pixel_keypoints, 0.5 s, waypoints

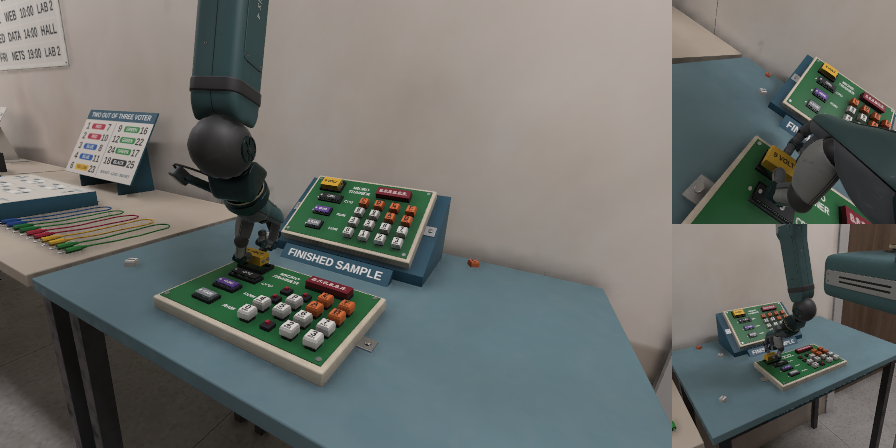R -141 62 579, -22 90 37, 49 -23 84, 12, tips 18 28 106, 17 65 108, 6 45 63. Base. Camera 272, 5 -96 -29

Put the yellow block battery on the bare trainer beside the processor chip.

R431462493416558508424552490t500506498i501492496m500500500 B500500500
